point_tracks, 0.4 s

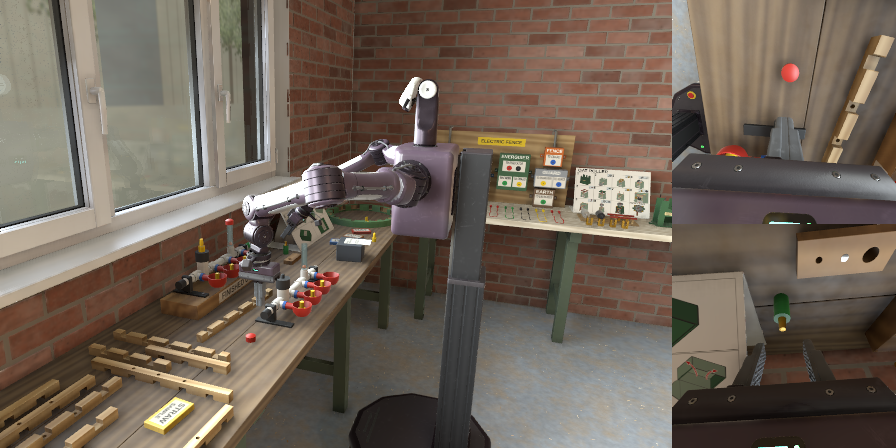R -218 43 2069, -56 73 40, -33 25 -91, 46. L -223 227 1379, -2 96 27, -95 -10 30, 0. Base. Camera 692, 2 -96 -27
0: (300.0, 212.9, 2.021)
1: (288.7, 230.9, 2.099)
2: (282.4, 234.9, 2.039)
10: (258.4, 261.9, 1.347)
11: (256.3, 299.7, 1.382)
12: (262.4, 300.8, 1.376)
base: (0.000, 0.000, 0.000)

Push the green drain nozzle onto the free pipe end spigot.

0: (300.1, 222.3, 2.033)
1: (288.8, 239.9, 2.110)
2: (282.6, 244.1, 2.050)
10: (258.4, 261.9, 1.347)
11: (256.4, 299.7, 1.382)
12: (262.5, 300.7, 1.376)
